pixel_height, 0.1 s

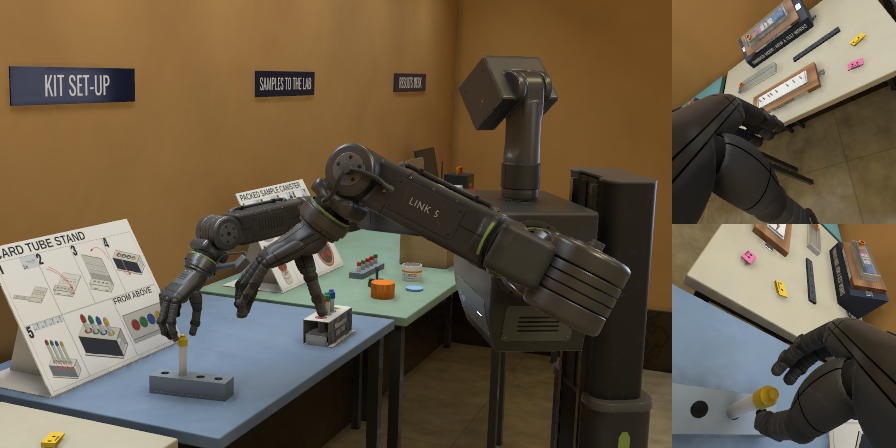R -276 487 1670, -1 100 0, -68 0 -74, 33, tips 13 16 105, 20 61 106, 5 62 105, -8 34 55, -18 32 50. L -62 303 1158, 1 100 0, 100 -1 -5, 81, tips 12 10 103, 18 -89 104, 3 -90 105, -10 -90 102, -24 -88 86. Base. Camera 605, 0 16 99, 100 -2 0

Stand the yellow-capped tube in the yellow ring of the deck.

R182343094500500500501t500500500i500500500m500499500r500500499l500500500 L282307302t500500500i500501501m500500500r500501500l500500500
